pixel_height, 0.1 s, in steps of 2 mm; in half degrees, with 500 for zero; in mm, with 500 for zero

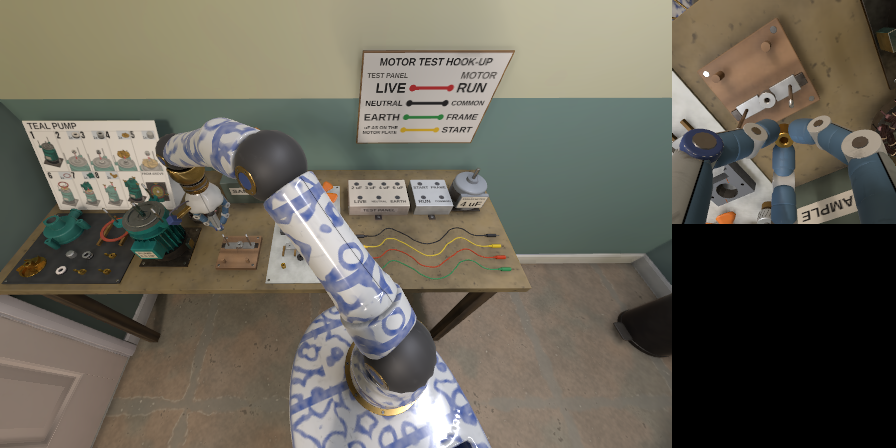R -334 611 459, 1 100 0, -50 0 87, 9, tips 0 -12 146, 11 6 146, -11 6 146. Camera 1550, 0 80 60, 100 0 0

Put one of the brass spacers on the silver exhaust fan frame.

R216224467500500501491t500506497i493494495m507495496
